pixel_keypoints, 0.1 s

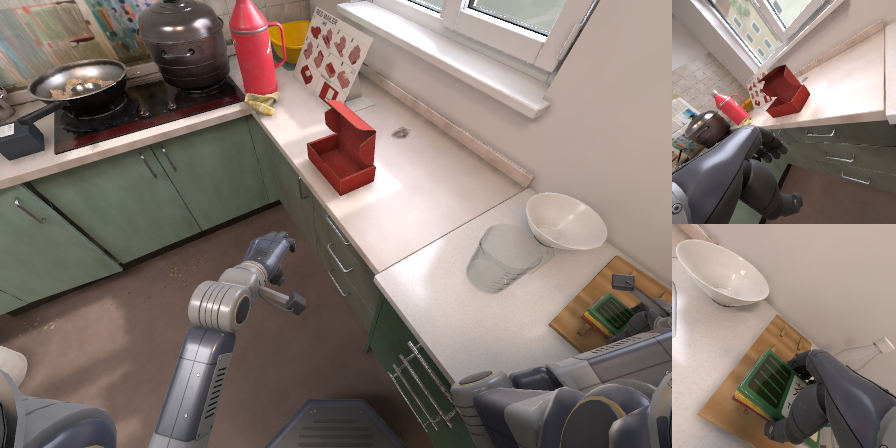R 582 212 584, 0 62 79, 82 -45 35, 69, tips 14 6 125, 21 90 125, 4 91 125, -12 90 122, -28 89 109. L -117 89 651, 7 34 94, -22 92 -32, 58, tips 15 -10 124, 21 -83 125, 4 -84 125, -13 -84 122, -27 -86 109. Base. Head 0 52. Camera 1467, 0 -61 -79

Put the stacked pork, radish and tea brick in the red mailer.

R832620495770671500787638492t501529497i499484500m500492499r500495500l500499500 L432538496442586495453532499t500500500i500500500m500500500r500500500l500500500 B500500500
